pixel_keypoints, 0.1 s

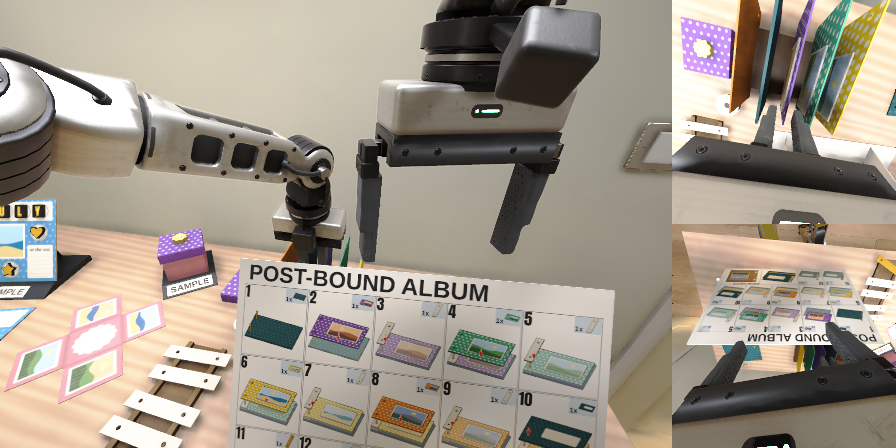R 87 14 239, 0 87 49, -100 4 -8, 110. L -42 75 518, 0 77 64, 98 13 -16, 22. Base. Camera 1275, 0 -87 -49

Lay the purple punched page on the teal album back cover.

R634289500 L473499530488574526467569526
